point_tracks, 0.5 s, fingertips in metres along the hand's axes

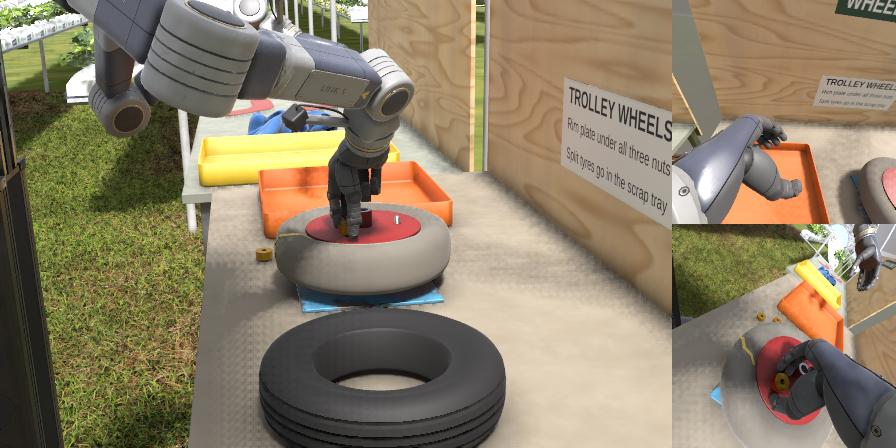R 17 -1 1200, 3 96 29, -23 -27 93, 36, tips 15 21 124, 24 72 126, 6 72 125, -10 40 66, -21 39 59. L 13 -246 1557, 32 87 -38, -92 20 -33, 63, tips 15 -8 124, 21 -86 125, 4 -86 125, -12 -87 122, -28 -89 109. Base. Camera 457, -3 -96 -29
0: (345.1, 138.3, 1.165)
1: (352.2, 227.7, 1.173)
2: (342.4, 216.9, 1.226)
3 thumb: (0.015, 0.021, 0.124)
4 index: (0.024, 0.072, 0.126)
5 middle: (0.006, 0.072, 0.125)
6 ring: (-0.010, 0.040, 0.066)
7 little: (-0.021, 0.039, 0.059)
10: (321.4, 37.2, 1.603)
11: (321.1, 92.0, 1.543)
12: (363.0, 85.4, 1.571)
13 thumb: (0.015, -0.008, 0.124)
14 index: (0.021, -0.086, 0.125)
15 middle: (0.004, -0.086, 0.125)
16 ring: (-0.012, -0.087, 0.122)
17 little: (-0.028, -0.089, 0.109)
base: (0.000, 0.000, 0.000)

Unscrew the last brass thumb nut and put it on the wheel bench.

0: (346.0, 137.6, 1.165)
1: (337.3, 226.6, 1.177)
2: (358.2, 216.5, 1.222)
5 middle: (0.006, 0.073, 0.126)
10: (321.5, 37.4, 1.603)
11: (321.1, 92.1, 1.543)
12: (363.2, 85.5, 1.571)
13 thumb: (0.015, -0.007, 0.124)
17 little: (-0.028, -0.089, 0.110)
